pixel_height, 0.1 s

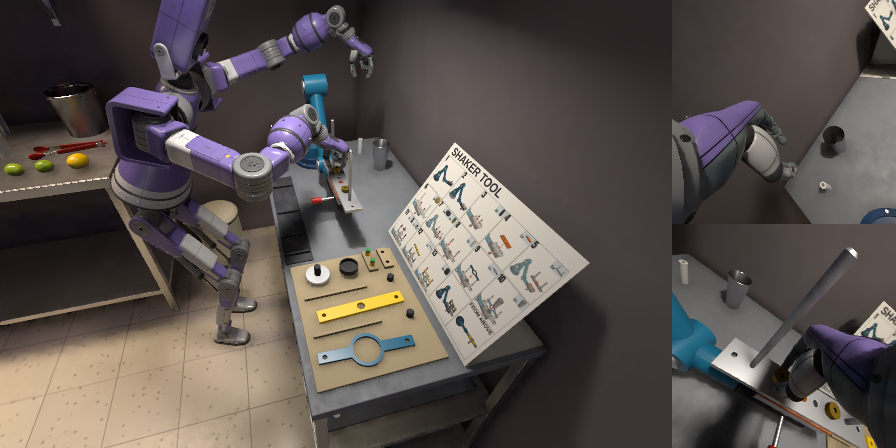R -4 623 1018, 0 100 -1, 97 0 24, 10, tips 15 30 124, 15 65 125, 7 44 63, -10 43 56. L 98 435 1406, 0 100 0, -98 0 19, 20, tips 16 -22 124, 15 -72 126, 6 -43 74, -10 -40 66. Base. Camera 796, -1 65 76, 100 1 0

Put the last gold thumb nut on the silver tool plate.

R335167172500500500502t500498500i500502500m500500500r500500500 L361074362500500500501t500500500i500500500m500500500r500500500 B500500500
